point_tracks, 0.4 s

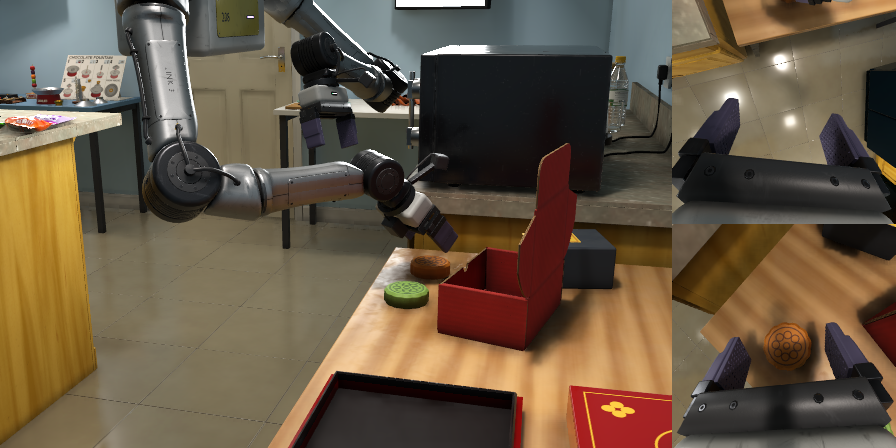R 167 18 1335, 59 57 57, 57 22 -79, 87. L -7 -162 1449, 20 98 -4, -62 10 -78, 94. Base. Camera 453, 0 -96 -27
0: (391.9, 193.3, 1.266)
1: (408.9, 226.4, 1.378)
2: (448.6, 240.1, 1.293)
10: (319.2, 79.9, 1.454)
11: (312.7, 140.0, 1.404)
12: (349.0, 139.6, 1.494)
base: (0.000, 0.000, 0.000)

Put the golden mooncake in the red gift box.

0: (398.0, 219.1, 1.288)
1: (414.9, 249.9, 1.398)
2: (452.8, 264.4, 1.316)
10: (319.3, 79.9, 1.454)
11: (312.8, 139.9, 1.405)
12: (349.1, 139.5, 1.494)
